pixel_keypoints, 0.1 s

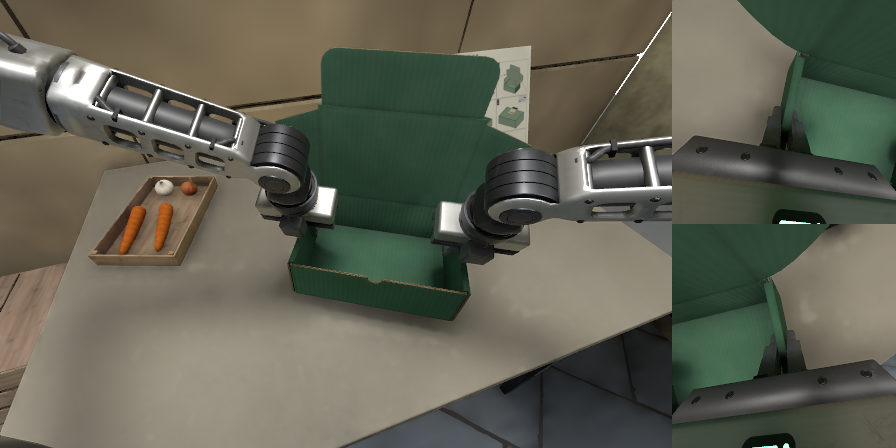R 198 42 480, 7 38 92, 98 14 -13, 9. L -48 8 515, 7 38 92, 98 15 -14, 9. Base. Head 11 46. Camera 480, 0 -70 -72

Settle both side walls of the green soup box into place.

R644499511609537507623541509 L459463509479510508467507507 B500500500 E500499
